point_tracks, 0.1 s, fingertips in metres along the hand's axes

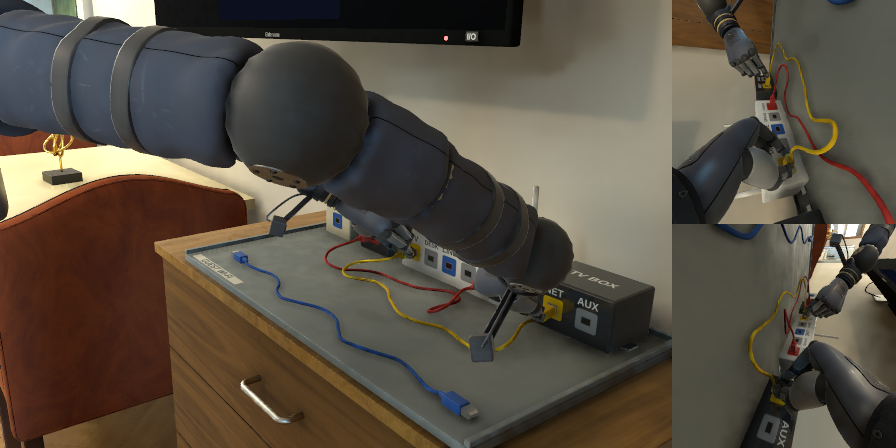R 247 109 835, 64 47 61, -57 -24 78, 0, tips 17 38 124, 17 49 125, 7 44 69, -10 41 61, -22 40 55. L 108 42 1057, 59 55 59, -61 -18 77, 2, tips 14 -35 124, 16 -58 125, 7 -45 63, -11 -44 55, -22 -42 51. Base. Camera 1247, 0 -96 -29
0: (482.6, 268.6, 0.761)
1: (536.5, 311.8, 0.827)
2: (523.7, 306.4, 0.842)
3 thumb: (0.017, 0.038, 0.124)
4 index: (0.017, 0.049, 0.125)
5 middle: (0.007, 0.044, 0.069)
6 ring: (-0.010, 0.041, 0.061)
7 little: (-0.022, 0.040, 0.055)
10: (360.1, 207.1, 0.985)
11: (397.8, 247.9, 1.065)
12: (407.1, 250.7, 1.048)
13 thumb: (0.014, -0.035, 0.124)
14 index: (0.016, -0.058, 0.125)
15 middle: (0.007, -0.045, 0.063)
16 ring: (-0.011, -0.044, 0.055)
17 little: (-0.022, -0.042, 0.051)
base: (0.000, 0.000, 0.000)

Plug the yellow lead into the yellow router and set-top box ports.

0: (484.3, 269.5, 0.764)
1: (538.6, 312.0, 0.829)
2: (525.9, 306.6, 0.845)
3 thumb: (0.016, 0.047, 0.122)
4 index: (0.018, 0.041, 0.122)
6 ring: (-0.010, 0.041, 0.062)
7 little: (-0.021, 0.039, 0.055)
10: (360.5, 207.9, 0.985)
11: (398.3, 249.0, 1.064)
12: (406.9, 251.6, 1.048)
13 thumb: (0.018, -0.066, 0.110)
14 index: (0.022, -0.027, 0.109)
